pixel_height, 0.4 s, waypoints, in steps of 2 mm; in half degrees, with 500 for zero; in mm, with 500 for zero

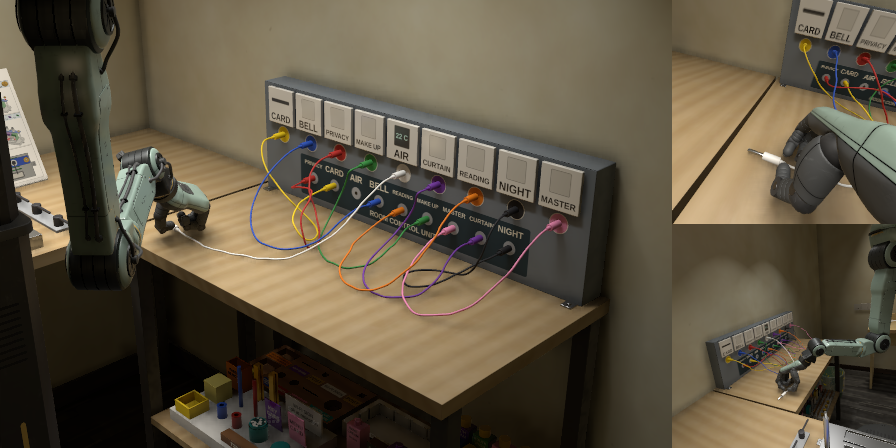R -355 810 1868, -25 92 31, 79 1 62, 4, tips 23 39 127, 24 73 129, 8 52 88, -13 49 79. Camera 1620, 0 39 92, 100 0 0

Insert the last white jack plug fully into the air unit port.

R177234398500500500503t500498501i500503501m500499501r500500501
